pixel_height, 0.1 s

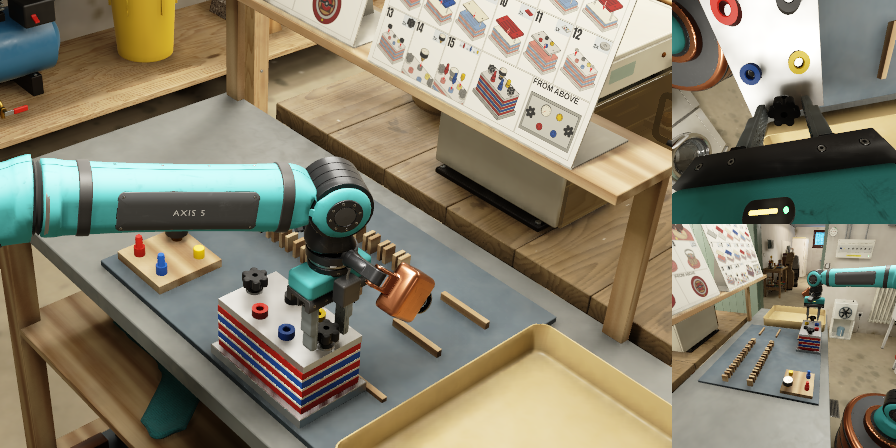R 36 1003 1202, -1 100 0, 75 1 67, 48. Base. Camera 1146, 3 56 83, 100 -5 0

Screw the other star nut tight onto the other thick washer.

R325332143501431499500 B500500500
